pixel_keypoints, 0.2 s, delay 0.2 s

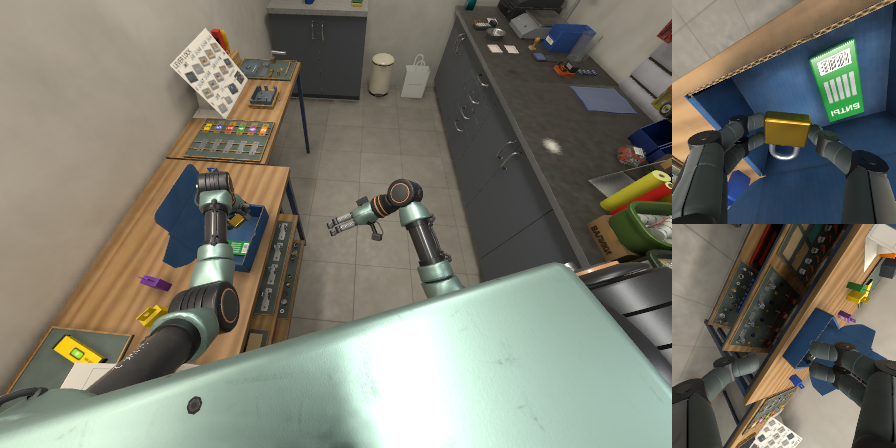R 5 15 695, -72 38 58, -59 12 -80, 50, tips 0 -34 131, 12 33 132, -12 33 132. L -353 -16 803, -16 36 92, -55 74 -39, 44, tips 0 34 145, 12 -27 146, -12 -28 146. Base. Camera 770, 0 -51 -86

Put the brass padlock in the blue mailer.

R531482500508504505493508495i500500500m500500500 L399486569402512565412497556t500480494i500515496m500514496 B500500500
